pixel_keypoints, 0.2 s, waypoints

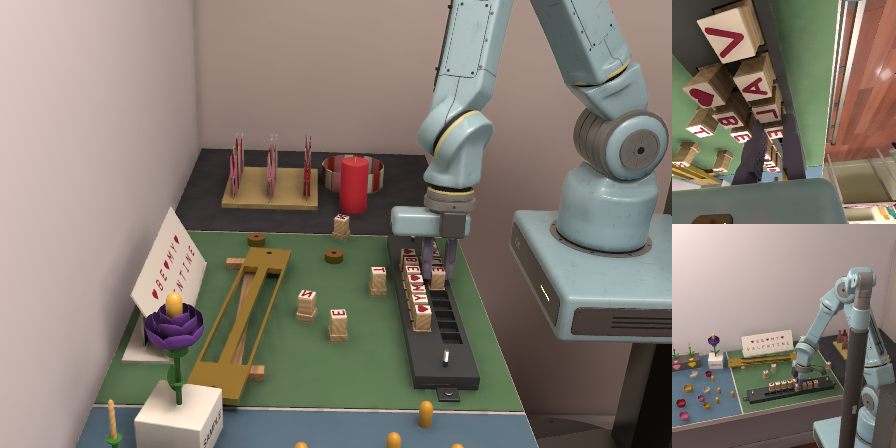R 152 65 1082, -4 96 27, 100 3 4, 18. Camera 540, 4 -91 -41

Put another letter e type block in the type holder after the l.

R613441499588564499624566500
